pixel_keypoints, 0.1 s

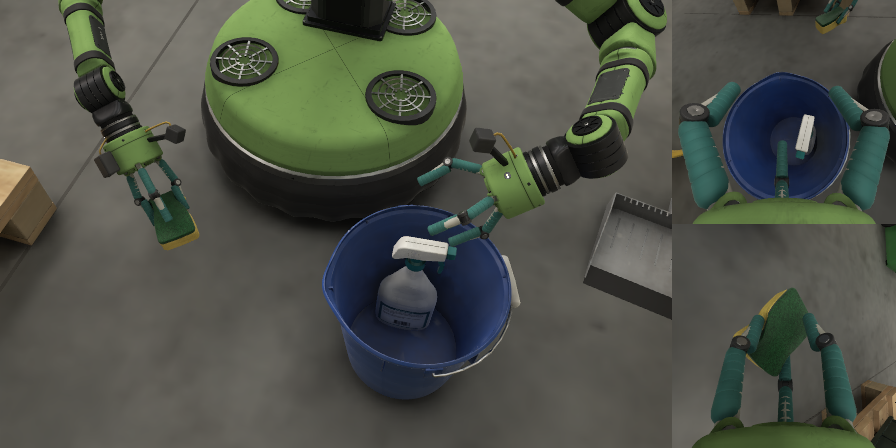R -290 -20 1048, 44 88 20, 18 13 -97, 51. L 135 -7 850, -85 40 34, -29 -90 32, 102. Camera 1083, 1 -55 -84

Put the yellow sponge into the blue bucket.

R311386443358470450361474454 L634460498547436513563558527
